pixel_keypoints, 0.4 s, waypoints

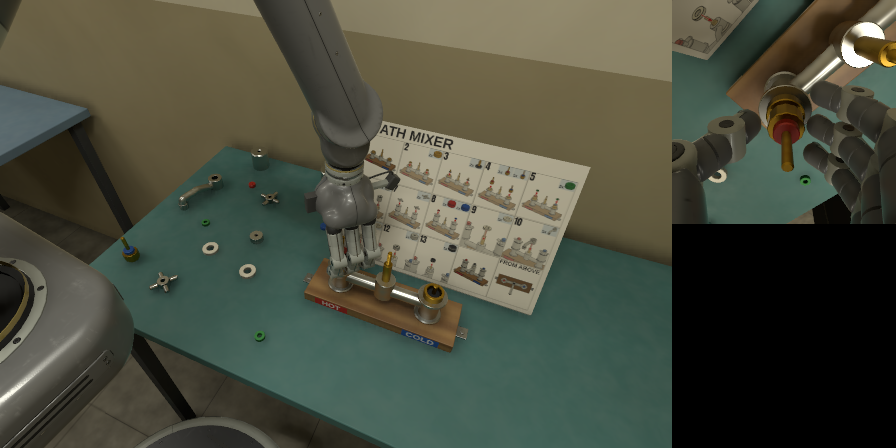R 11 50 717, -1 72 69, 35 65 -67, 39, tips 0 -32 176, 30 30 178, 0 30 178, -30 30 178. Camera 661, 1 -71 -70

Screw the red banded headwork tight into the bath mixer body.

R504467498488533482521545516t500501500i500500500m500500500r500500500
